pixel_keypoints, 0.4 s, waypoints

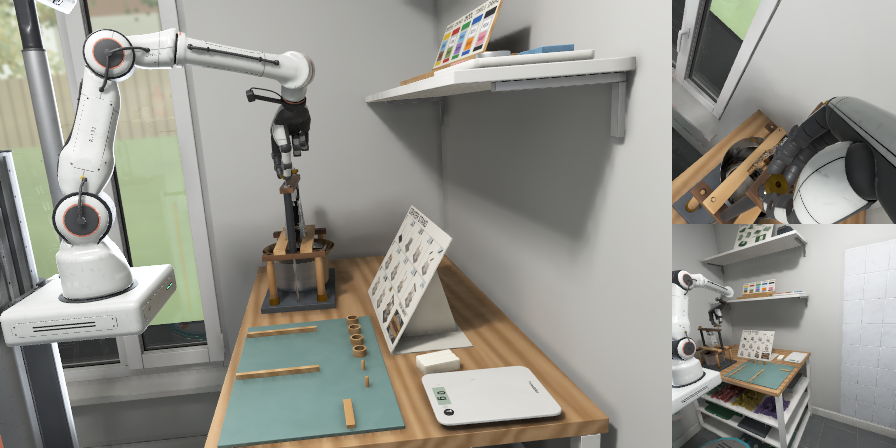R -141 -146 1405, 6 98 21, -26 -19 95, 20, tips 22 42 177, 34 84 178, 9 84 178, -14 61 79, -31 59 72. Base. Camera 554, -8 -97 -21

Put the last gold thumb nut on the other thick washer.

R446355498449421503448421493t502517496i498491497m499493497r500500500l501500500 B500500500
